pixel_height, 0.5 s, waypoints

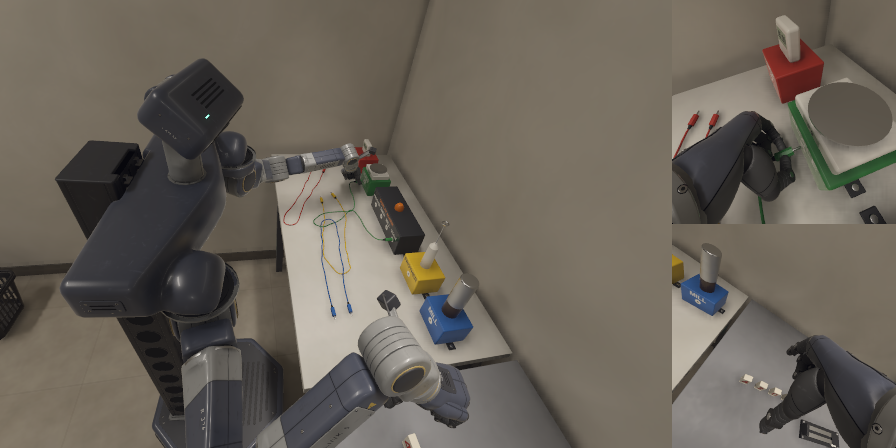R 228 568 209, 0 100 0, 99 0 11, 72, tips 15 -12 123, 16 105 124, 6 44 74, -10 40 66, -21 39 60. L 220 840 1232, 44 90 -5, 21 -15 -97, 1, tips 18 -35 106, 19 -56 108, 7 -45 63, -10 -43 56, -22 -42 51. Base. Camera 872, 9 66 74, 99 -14 0

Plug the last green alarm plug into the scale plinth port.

R422399304500500500499t500500500i500500500m500500500r500500500l500500500 L357182031500500500499t501494497i502507496m500500500r500500500l501501501 B500500500
